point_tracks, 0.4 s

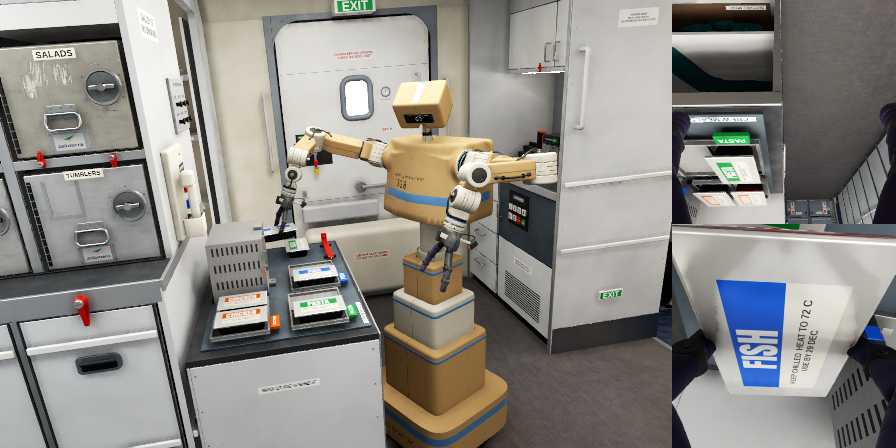R -238 20 1921, -29 94 18, 30 26 -92, 85, tips 0 -53 146, 0 48 147. L 276 149 1325, -33 92 20, 19 28 -94, 126, tips 0 75 146, 0 -74 147. Base. Camera 713, -8 -95 -30
0: (285.1, 200.3, 1.900)
1: (275.1, 224.6, 1.969)
2: (279.8, 231.4, 1.873)
3: (0.000, -0.053, 0.146)
4: (0.000, 0.048, 0.147)
10: (448.1, 236.9, 1.300)
11: (442.4, 285.8, 1.256)
12: (422.7, 266.1, 1.394)
13: (0.000, 0.075, 0.146)
14: (0.000, -0.074, 0.147)
base: (0.000, 0.000, 0.000)

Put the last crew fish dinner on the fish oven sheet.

0: (284.4, 200.8, 1.898)
1: (274.8, 225.6, 1.961)
2: (278.8, 231.5, 1.878)
3: (0.000, -0.040, 0.146)
4: (0.000, 0.030, 0.146)
10: (446.9, 237.7, 1.299)
11: (441.3, 286.7, 1.255)
12: (421.7, 266.9, 1.393)
base: (-0.032, -0.015, 0.067)
